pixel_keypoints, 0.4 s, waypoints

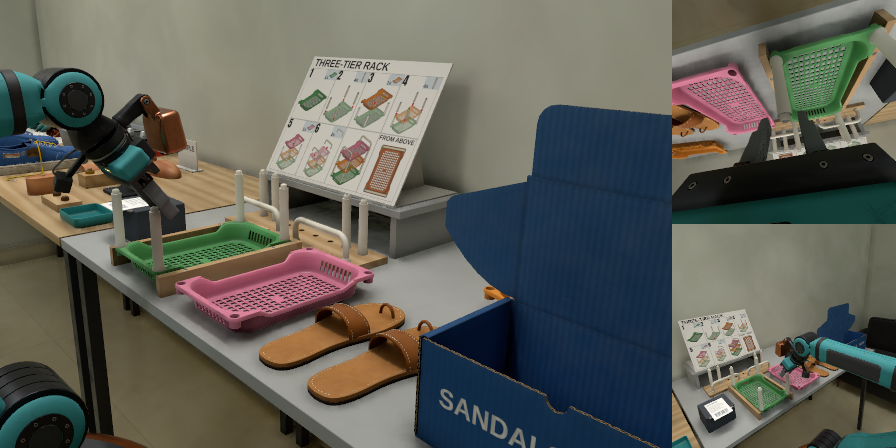R -279 -28 1002, 44 66 61, -65 -23 72, 38. Base. Camera 1195, 1 -96 -29

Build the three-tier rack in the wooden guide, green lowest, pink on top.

R382396499431495467426477480 B500500500
